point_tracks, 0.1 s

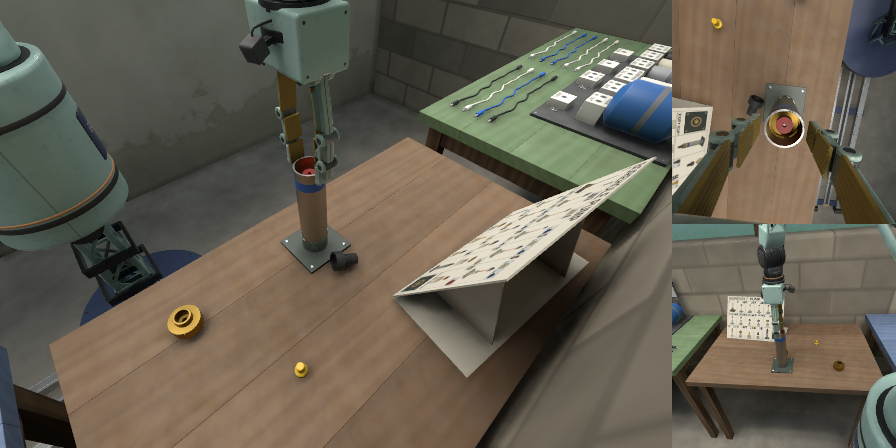R -49 -116 560, 1 67 74, -65 -56 51, 72. Camera 584, 0 -67 -74
0: (302.3, 93.1, 0.471)
1: (324.1, 170.7, 0.537)
2: (293.1, 147.4, 0.584)

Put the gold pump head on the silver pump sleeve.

0: (288.8, 71.0, 0.435)
1: (316.7, 157.2, 0.500)
2: (279.2, 133.2, 0.548)
